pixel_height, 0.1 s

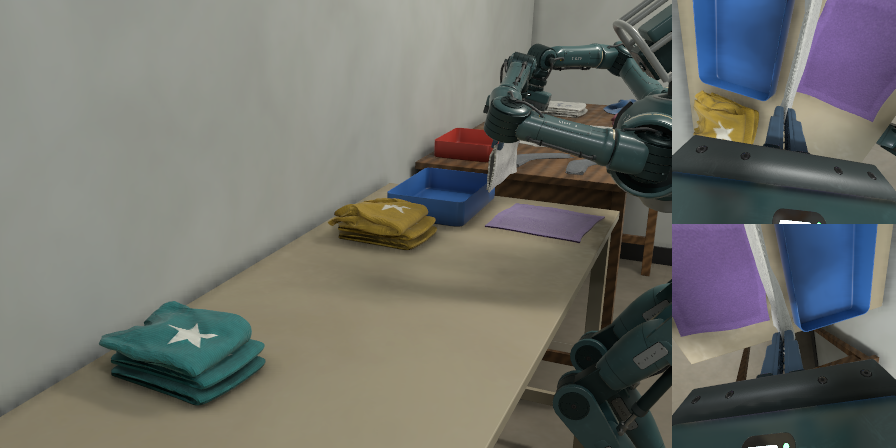R 508 454 2306, -23 97 5, -88 -23 42, 4. L 417 453 2117, -19 97 15, 88 24 -42, 4. Base. Camera 676, 0 30 95, 100 0 0

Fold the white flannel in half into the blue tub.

R517129222500500500496 L497143223500500501496 B500500500
